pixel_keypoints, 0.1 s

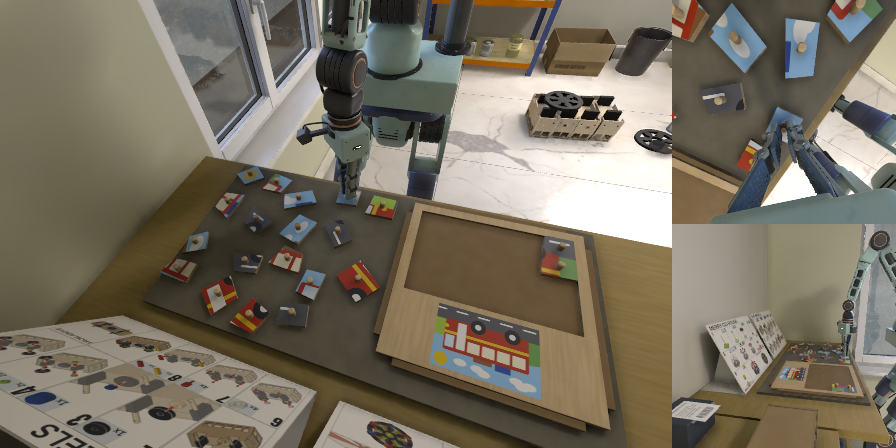R 29 -83 737, 7 62 78, -44 -68 58, 11. Base. Camera 576, -7 -62 -78

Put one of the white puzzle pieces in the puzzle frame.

R509376480513443486509435478
